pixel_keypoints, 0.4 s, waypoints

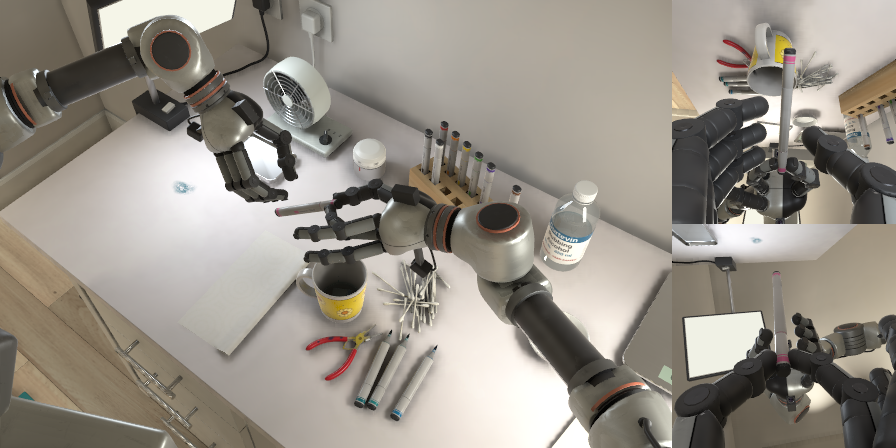R 3 -25 892, -83 -19 52, -49 69 -53, 4, tips 0 -13 144, 23 78 145, 0 9 146, -23 78 145. L -83 -61 928, 55 72 42, 53 -69 49, 27, tips 0 23 145, 23 -21 146, 0 -22 146, -23 -22 146. Base. Camera 910, -4 -63 -78

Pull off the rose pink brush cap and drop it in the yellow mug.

R578496500504465499498479502t500523488i500500500m500466478r500500500 L407364511467445506451474509t500500501i500500500m500500500r500500500 B500500500
